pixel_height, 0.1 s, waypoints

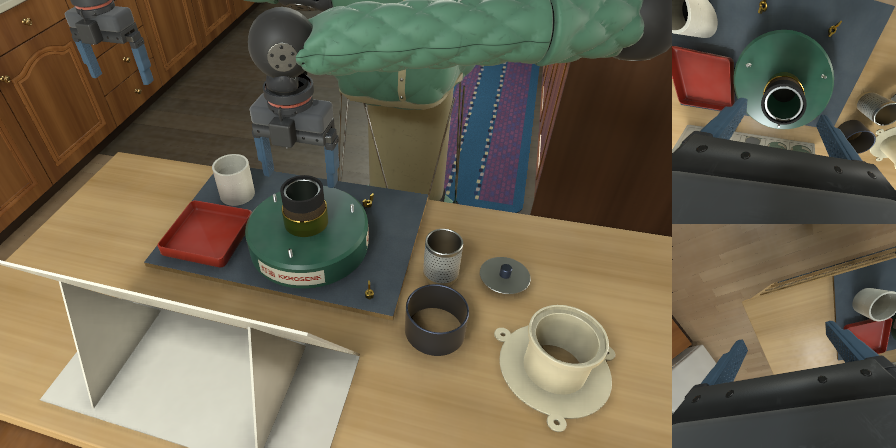R -438 439 916, 0 100 0, 94 0 -34, 110. L -86 490 646, 0 100 0, 94 0 -34, 98. Camera 663, -4 68 73, 100 6 0

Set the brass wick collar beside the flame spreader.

R120073224 L300177163500500499500
